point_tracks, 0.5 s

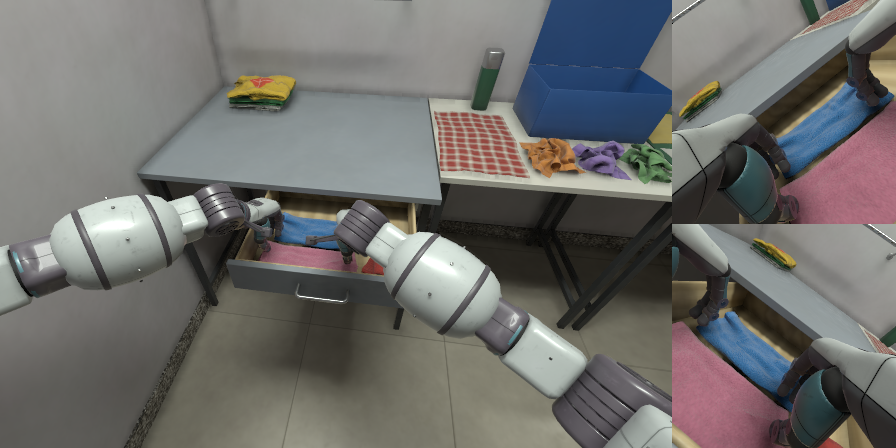R 29 66 858, 0 66 76, 0 -76 66, 35, tips 21 30 153, 30 85 155, 6 85 155. L -176 39 884, 2 66 75, -29 73 -62, 35, tips 22 -31 153, 30 -86 154, 6 -86 155. Base. Head 8 44. Camera 1357, 0 -72 -69
0: (347.2, 217.8, 0.767)
1: (346.3, 256.8, 0.840)
2: (346.0, 240.1, 0.876)
3: (0.021, 0.030, 0.153)
4: (0.030, 0.085, 0.155)
5: (0.006, 0.085, 0.155)
10: (261.6, 206.5, 0.794)
11: (265.6, 245.0, 0.867)
12: (273.9, 229.8, 0.901)
13: (0.022, -0.031, 0.153)
14: (0.030, -0.086, 0.154)
15: (0.006, -0.086, 0.155)
base: (0.000, 0.000, 0.000)
head: (0.139, 0.761)

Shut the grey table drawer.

0: (347.2, 216.5, 0.761)
1: (346.3, 254.5, 0.838)
2: (346.0, 237.3, 0.872)
3: (0.021, 0.030, 0.154)
10: (260.3, 205.1, 0.787)
11: (265.7, 242.7, 0.865)
12: (273.8, 227.0, 0.897)
15: (0.006, -0.085, 0.155)
